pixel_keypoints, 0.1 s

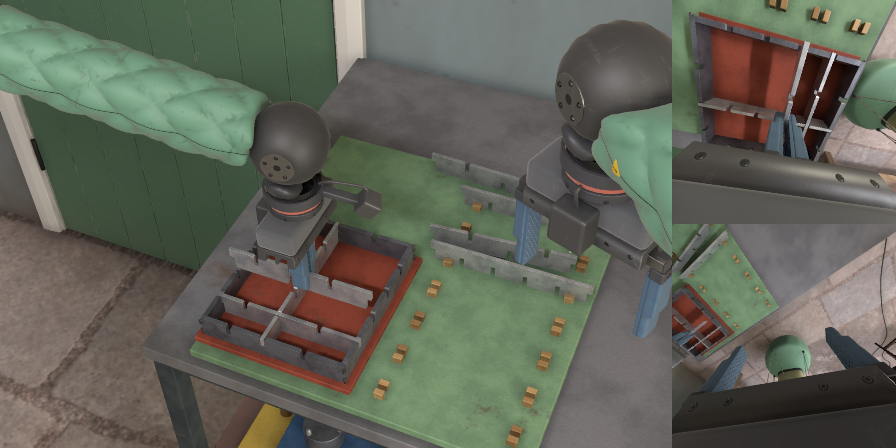R 210 50 840, 5 71 70, 70 48 -53, 110. L -38 62 1197, 5 71 71, -43 65 -62, 5. Camera 1708, -5 -71 -70

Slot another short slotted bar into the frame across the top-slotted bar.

R764430500684531500812647500 L460471500464585501472568499
